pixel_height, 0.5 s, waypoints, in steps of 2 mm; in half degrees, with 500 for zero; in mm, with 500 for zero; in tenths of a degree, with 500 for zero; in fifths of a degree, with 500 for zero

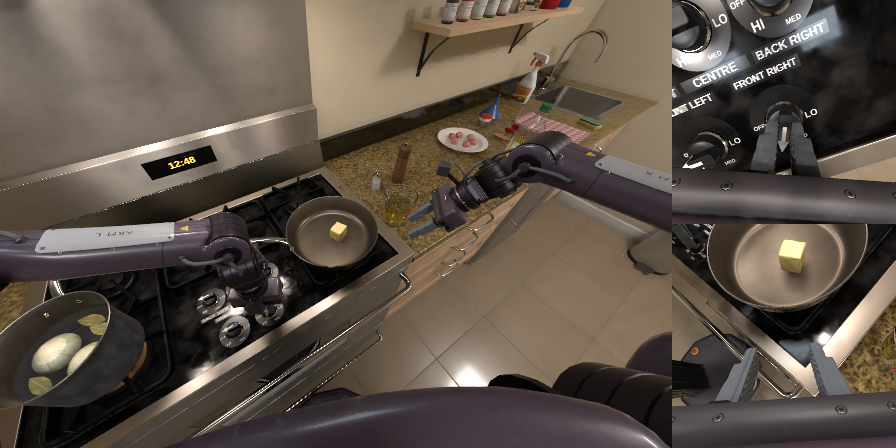R 200 452 389, -62 78 7, 20 8 98, 50. L -181 594 228, 0 100 0, 100 0 9, 12. Base. Head -10 49. Camera 1547, 0 75 66, 100 0 0

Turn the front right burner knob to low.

R412224547500501500500 L265307476500375500488 B500500500 E499500
